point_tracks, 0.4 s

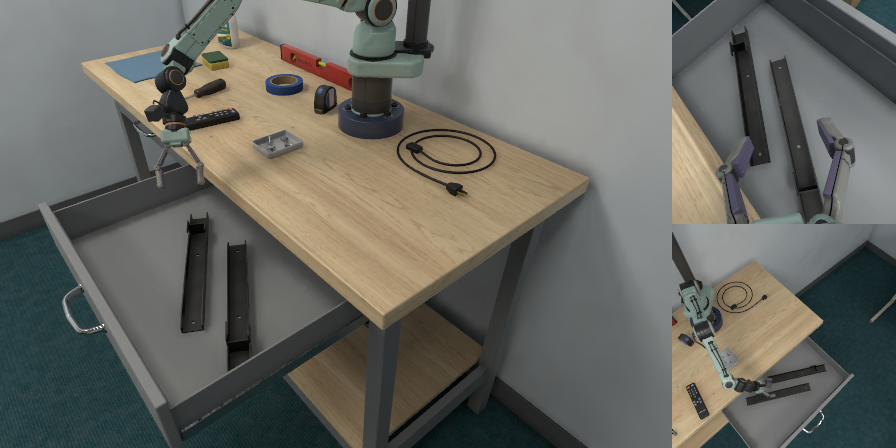R -308 -85 963, 11 99 -2, -98 10 -14, 64. Camera 1435, -1 -80 -60
0: (173.8, 120.4, 0.965)
1: (201.4, 178.3, 0.969)
2: (158.0, 182.1, 0.957)

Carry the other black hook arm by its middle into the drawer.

0: (170.1, 98.7, 0.949)
1: (198.5, 157.5, 0.953)
2: (154.4, 161.3, 0.942)
